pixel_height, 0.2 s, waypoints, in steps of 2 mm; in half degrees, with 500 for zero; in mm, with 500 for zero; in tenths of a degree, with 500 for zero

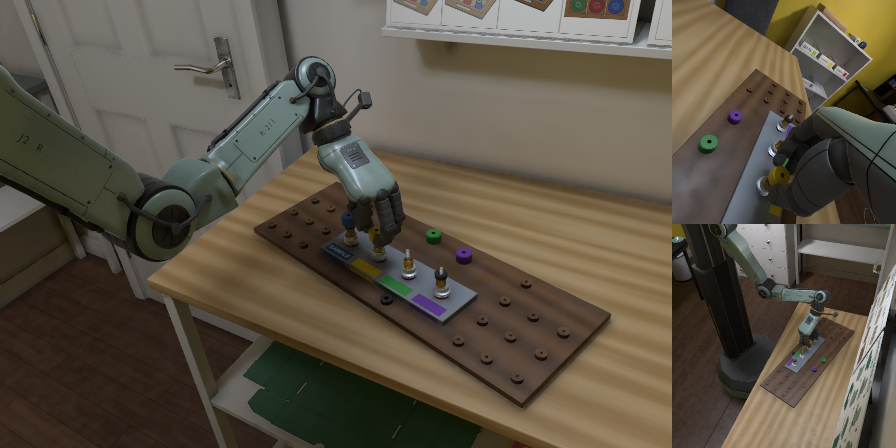R -2 583 818, 0 100 0, 55 0 -83, 23, tips 18 35 149, 31 76 149, 8 76 150, -14 52 67. Base. Camera 1473, -7 57 82, 99 12 0

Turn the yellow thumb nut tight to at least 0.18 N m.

R375228445500490500504t500498500i500503500m500503500r500500500 B500500500
